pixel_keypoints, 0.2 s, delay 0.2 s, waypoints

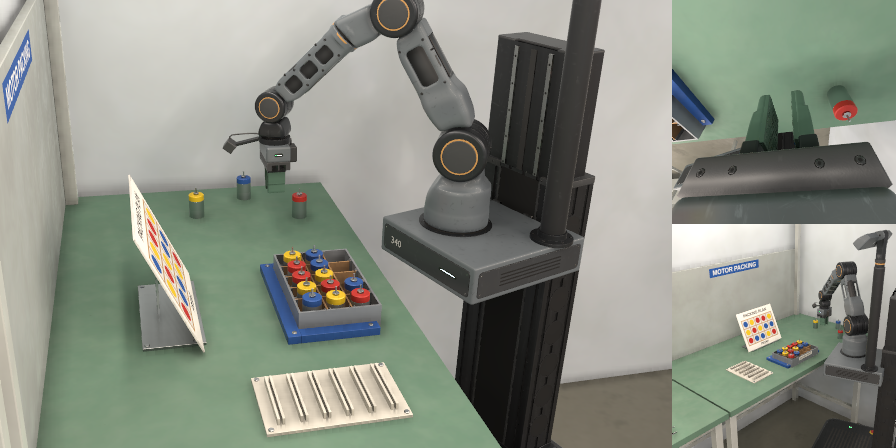R -139 -88 1838, -2 92 39, -25 -38 89, 18. Base. Camera 770, 3 -92 -40

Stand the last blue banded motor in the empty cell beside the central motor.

R422349545424425545421417544 B500500499
